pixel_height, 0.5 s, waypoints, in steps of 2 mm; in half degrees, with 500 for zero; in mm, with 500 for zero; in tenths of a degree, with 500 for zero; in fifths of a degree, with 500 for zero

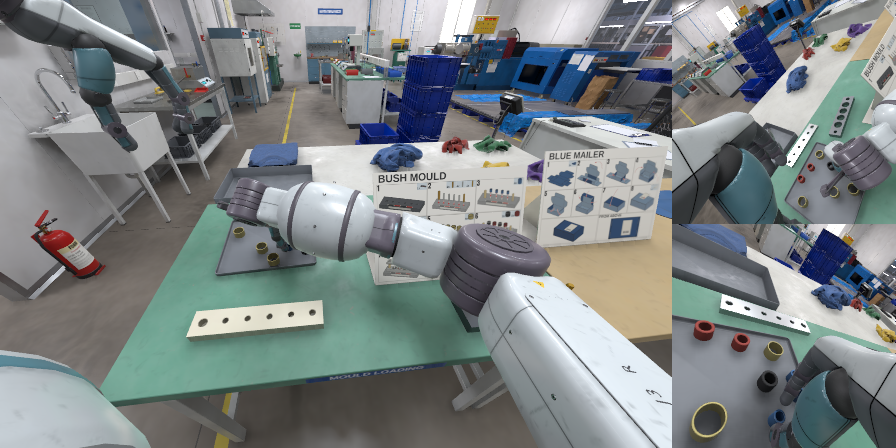R -146 486 504, 0 100 0, 43 0 90, 13, tips 21 35 154, 23 82 155, 9 55 93. L -309 121 400, 1 100 0, -43 0 -90, 75, tips 22 -10 153, 30 -106 155, 6 -105 154. Base. Head 26 39. Camera 1374, 0 64 77, 100 0 0

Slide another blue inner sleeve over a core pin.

R289243438501499500487t501517497i503483497m500499495 L156129627500500501501t500500500i500500500m500501500
